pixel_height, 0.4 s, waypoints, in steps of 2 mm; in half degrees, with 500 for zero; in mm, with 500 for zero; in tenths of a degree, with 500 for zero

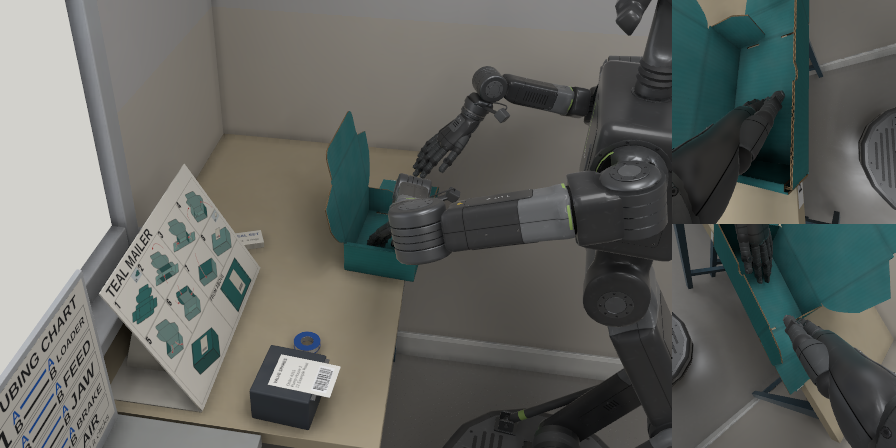R 311 968 1581, 19 98 6, -94 20 -28, 30, tips 55 104 74, 27 144 97, 4 153 102, -18 145 98, -40 122 85. L 163 1056 1308, 10 94 -32, 30 -33 -90, 29, tips 55 -104 74, 27 -141 100, 4 -155 100, -18 -145 97, -40 -123 85. Base. Camera 1901, 0 59 81, 100 -1 0

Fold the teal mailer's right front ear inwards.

R478176444496484510501t501500499i501500500m500500499r500499501 L406272415488499495485t500500500i500497496m502530524r500500500l500500500 B500500500
